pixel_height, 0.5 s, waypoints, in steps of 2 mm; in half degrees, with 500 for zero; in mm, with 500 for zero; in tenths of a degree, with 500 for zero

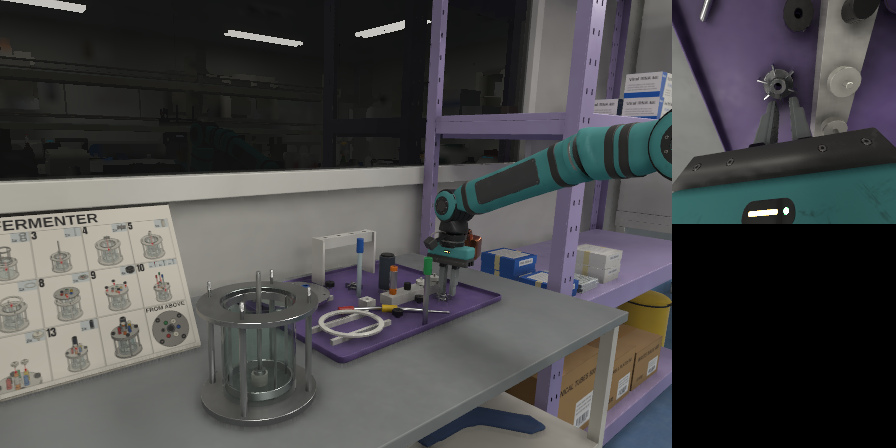R 299 390 1148, -3 100 -4, -78 0 63, 16. Base. Camera 1212, 0 19 98, 100 -2 0

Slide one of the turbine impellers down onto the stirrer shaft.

R446290410500500500484 B500500500
